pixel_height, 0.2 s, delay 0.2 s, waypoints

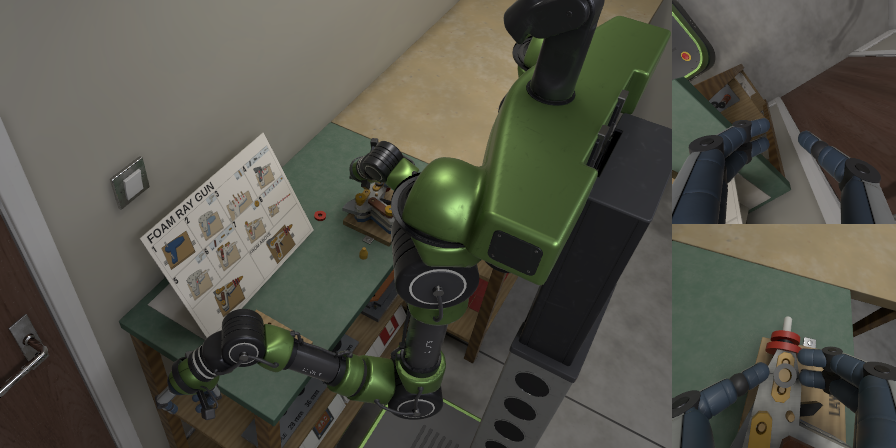R 157 1205 1288, 36 78 51, 92 -22 -31, 27, tips 0 -23 130, 12 21 131, -12 21 131. L -248 1145 593, -25 97 3, -89 -22 -39, 30, tips 0 24 146, 12 -24 146, -12 -23 146. Base. Camera 1281, 2 73 68, 100 -3 0

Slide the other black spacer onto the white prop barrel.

R380180076500500500498t500502500i500497500m500498500 L186403137500500500499t500500500i500499500m500500500 B500500500
